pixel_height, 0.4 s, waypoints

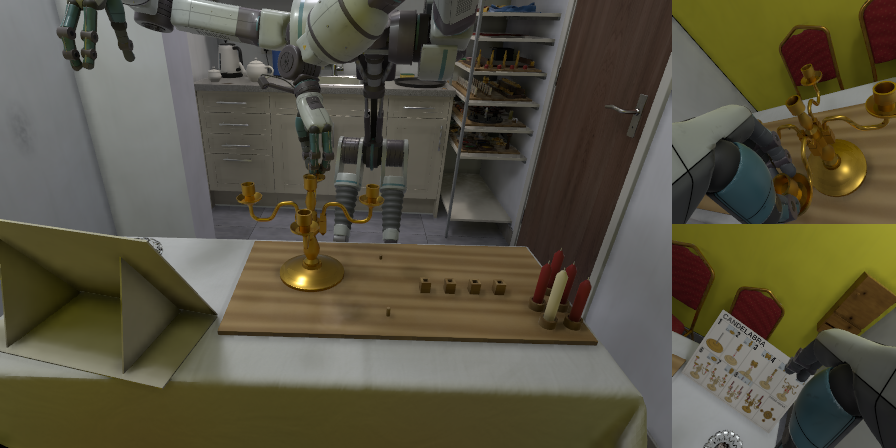R -469 81 900, 0 100 0, -16 0 -99, 119, tips 21 -14 152, 30 130 154, 6 130 155. L -51 327 953, 0 100 -3, -49 3 87, 22, tips 22 -37 153, 34 -78 155, 9 -80 155. Base. Camera 565, 1 46 89, 100 -1 0

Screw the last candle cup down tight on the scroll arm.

R107056484500500500500i500500500m500500500 L313164238500590497480t502472490i498515495m499516494 B500500500
